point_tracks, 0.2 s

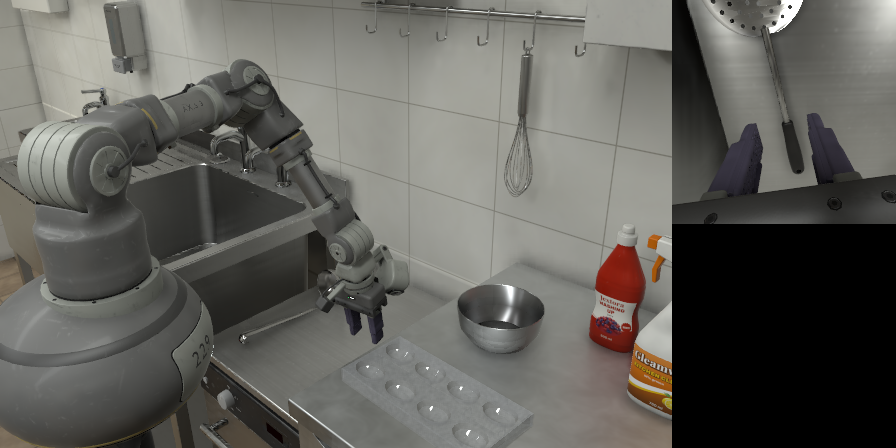R 63 221 1348, 16 83 53, -78 -22 59, 44. Camera 1586, -5 -91 -42
0: (357.3, 284.5, 1.284)
1: (378.2, 335.4, 1.329)
2: (353.0, 325.4, 1.367)

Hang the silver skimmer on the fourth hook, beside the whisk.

0: (357.2, 288.6, 1.287)
1: (376.7, 338.6, 1.333)
2: (354.3, 329.6, 1.367)
